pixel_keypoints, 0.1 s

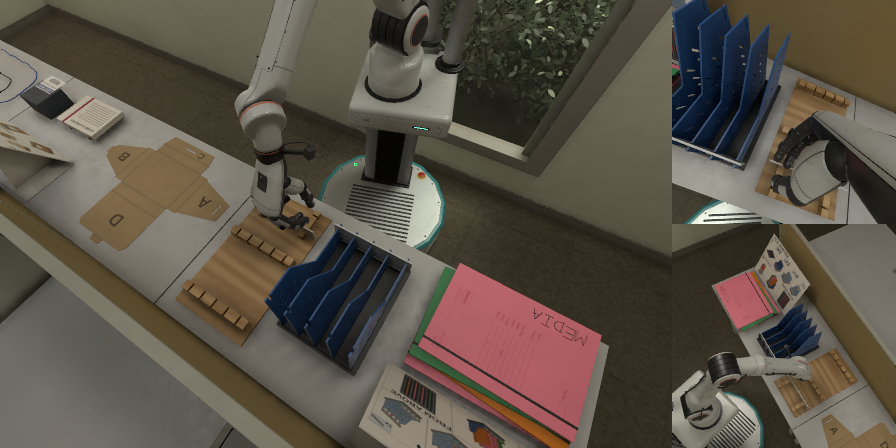R -82 -36 865, 47 23 85, -52 85 6, 20, tips 21 45 177, 34 87 178, 9 87 178, -14 57 94, -30 55 84. Base. Camera 874, -5 -50 -86

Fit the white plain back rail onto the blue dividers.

R440462498467468508458486509t500500500r500500500l500500500 B500500500
